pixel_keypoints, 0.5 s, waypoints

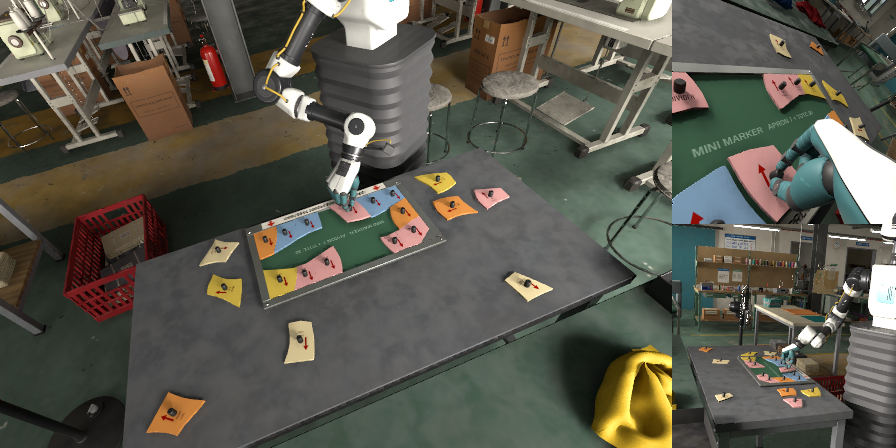R 37 -53 1005, 12 68 72, -59 64 -50, 2, tips 15 34 124, 16 57 126, 7 44 66, -10 41 59, -21 40 53. Base. Camera 737, -13 -68 -72

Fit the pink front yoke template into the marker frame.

R508425511514472506511476510t501507498i501493498m500500500r500500500l501499500 B500500500
